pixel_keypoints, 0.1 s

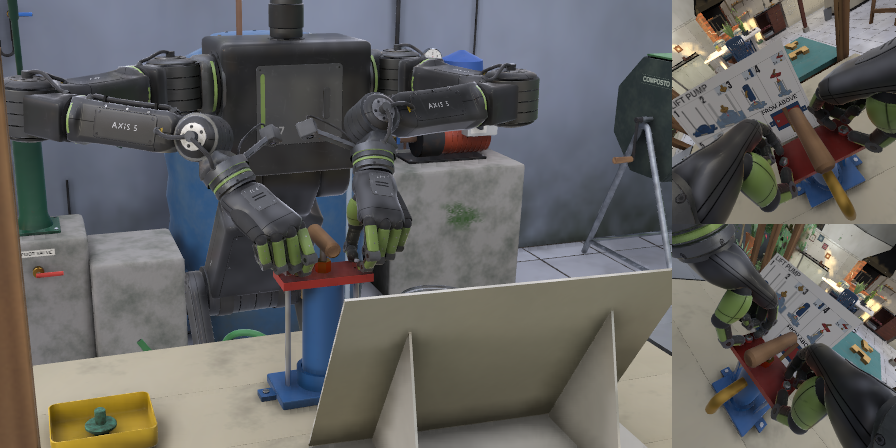R -64 73 1198, 16 92 36, 71 15 -69, 7, tips 18 32 105, 18 64 107, 6 44 72, -10 40 64, -21 39 58. L 29 62 1227, -21 95 24, -32 -30 90, 10, tips 18 -29 106, 18 -65 108, 7 -43 73, -10 -40 65, -21 -39 59. Base. Camera 612, 1 -95 -30

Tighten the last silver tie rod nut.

R434459499446579496458581503t500501500i500497499m500500499r500500499l501500499 L538442501510558498528571502t500500500i500499500m500500500r500500500l500500500 B500500500
